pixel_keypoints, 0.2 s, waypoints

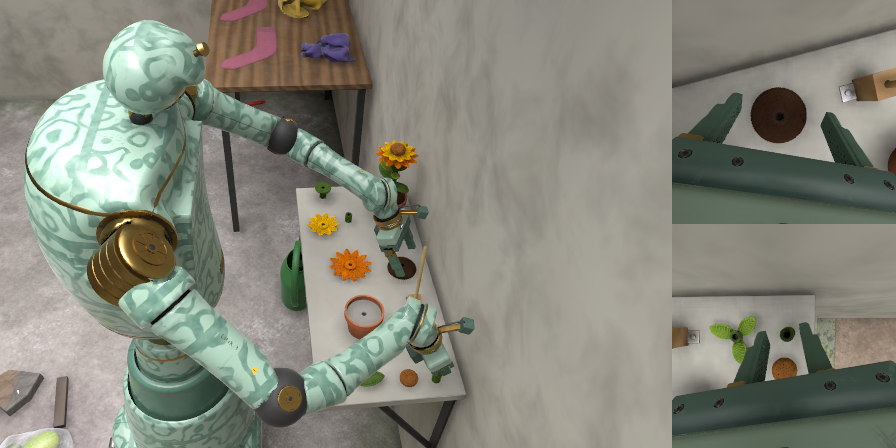R 223 294 1205, 37 54 76, 32 69 -65, 36. L 178 88 1450, 37 76 54, -36 65 -67, 91. Base. Camera 1131, 5 -70 -71

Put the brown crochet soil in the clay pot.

R589671500597687500609720500 L552501505562574507573533503 B500500500
